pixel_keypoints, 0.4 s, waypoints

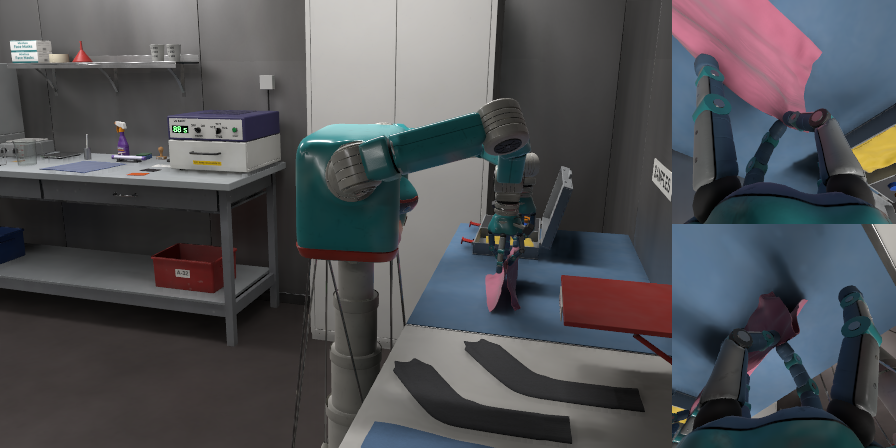R 431 95 1611, 0 97 25, -93 -9 36, 0, tips 0 -15 122, 75 0 122, 0 -3 117, -76 0 122. L 532 40 1821, 1 97 25, -93 -8 36, 0, tips 0 8 121, 84 0 118, 0 -5 120, -76 0 122. Base. Camera 628, -1 -97 -25

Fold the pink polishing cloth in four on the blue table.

R658458504659527504651526504t500511494i501500500m500492494r500500500 L674433506668493506675494506t500493496i501500500m500513492r500500500 B500500500
